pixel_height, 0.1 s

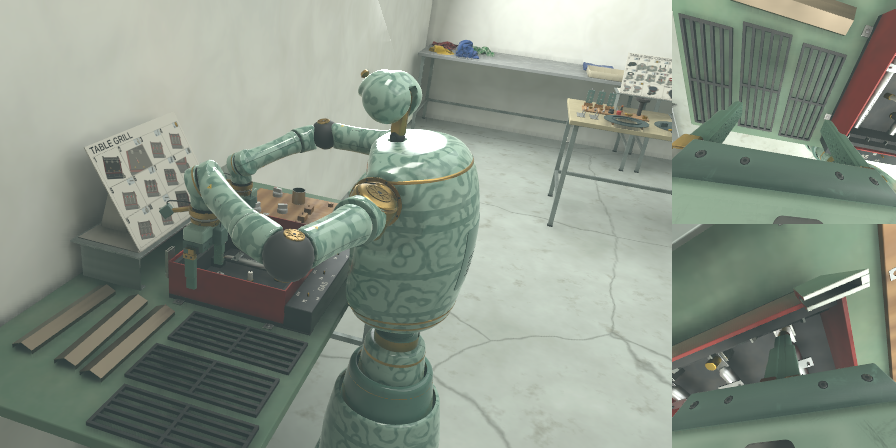R -217 843 1735, 0 100 0, 47 0 89, 0. L -220 688 1190, 1 100 0, 31 0 95, 110. Base. Camera 925, 4 42 91, 100 -10 0

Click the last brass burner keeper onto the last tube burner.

R239228078 B500500500
